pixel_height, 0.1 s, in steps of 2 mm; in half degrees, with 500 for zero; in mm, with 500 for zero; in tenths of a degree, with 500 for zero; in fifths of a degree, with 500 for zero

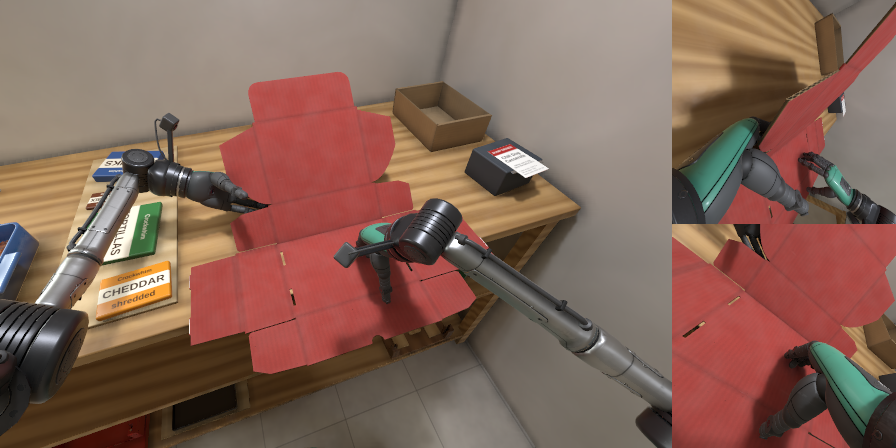R 68 473 318, 1 100 -8, -31 8 95, 96, tips 15 -12 123, 21 106 124, 4 95 126, -13 107 122, -28 104 102. L -150 394 442, 90 0 -43, -33 -66 -68, 96, tips 15 12 123, 21 -106 124, 4 -107 125, -13 -107 122, -28 -104 102. Base. Head 3 43. Camera 1345, 0 73 68, 100 0 0

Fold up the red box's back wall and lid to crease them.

R373279427493501499500t500500500i500500500m500500503r500500500l500500500 L260195475500500500500t500500500i500499499m500500500 B500500500
